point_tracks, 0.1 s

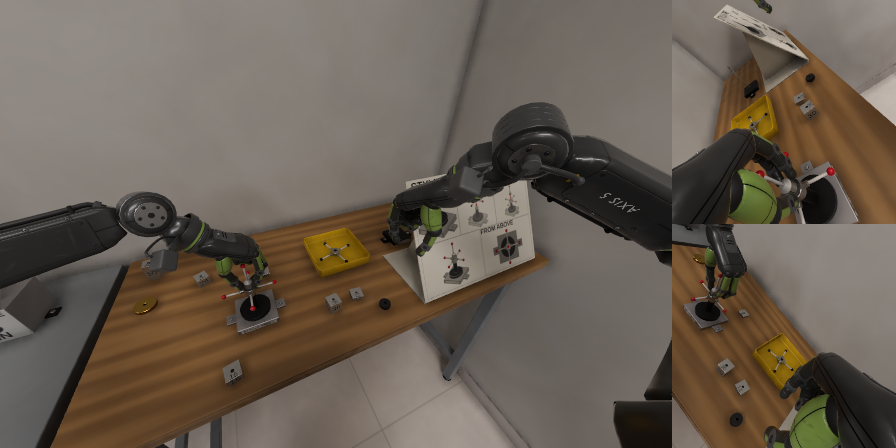R 133 34 420, 1 83 56, -68 -41 61, 20, tips 15 22 124, 15 72 126, 6 43 74, -10 40 66, -21 39 59. L -189 125 488, 0 83 55, -88 27 -40, 12, tips 13 -33 124, 24 -60 125, 6 -61 125, -10 -43 56, -22 -42 51. Base. Camera 1341, 0 -83 -56
0: (420.8, 180.3, 0.353)
1: (417.3, 246.7, 0.407)
2: (398.2, 236.5, 0.432)
3: (0.015, 0.022, 0.124)
4: (0.015, 0.072, 0.126)
5: (0.006, 0.043, 0.074)
6: (-0.010, 0.040, 0.066)
7: (-0.021, 0.039, 0.059)
10: (231.8, 236.6, 0.422)
11: (238.3, 284.4, 0.482)
12: (253.8, 278.8, 0.495)
13: (0.013, -0.033, 0.124)
14: (0.024, -0.060, 0.125)
15: (0.006, -0.061, 0.125)
16: (-0.010, -0.043, 0.056)
17: (-0.022, -0.042, 0.051)
base: (0.000, 0.000, 0.000)

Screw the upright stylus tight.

0: (421.0, 180.3, 0.352)
1: (417.4, 246.7, 0.407)
2: (398.2, 236.6, 0.432)
6: (-0.010, 0.040, 0.065)
10: (232.2, 236.6, 0.422)
11: (236.9, 285.8, 0.479)
12: (255.6, 277.7, 0.497)
13: (0.013, -0.031, 0.124)
14: (0.024, -0.065, 0.125)
15: (0.006, -0.064, 0.125)
16: (-0.011, -0.043, 0.056)
